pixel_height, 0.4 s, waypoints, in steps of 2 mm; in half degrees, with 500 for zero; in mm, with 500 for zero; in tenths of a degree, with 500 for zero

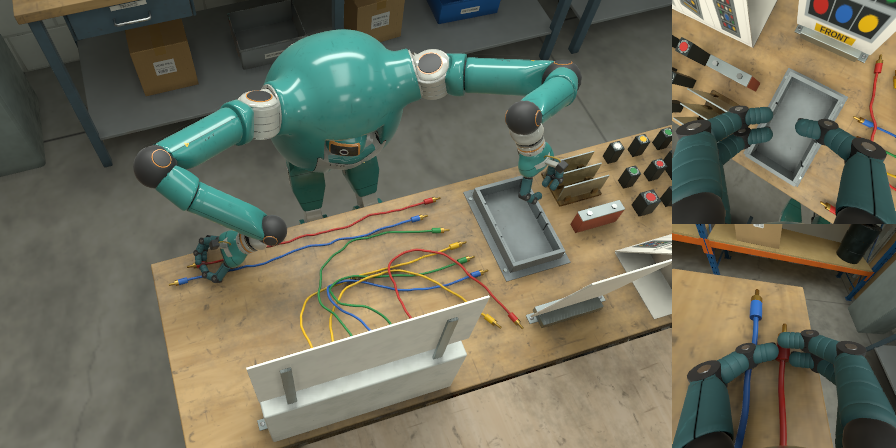R -337 1477 730, -82 57 -9, -27 -24 93, 4, tips 0 -14 129, 12 2 130, -12 12 130. L 492 1297 828, 40 89 -24, -72 15 -68, 22, tips 0 20 130, 12 -19 131, -12 -19 131. Base. Camera 2390, 0 87 50, 100 0 0

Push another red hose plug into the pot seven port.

R198262458501500500496t500518490i500486492m500486493 L544192546500500500501t500500500i500499500m500499500 B500500500
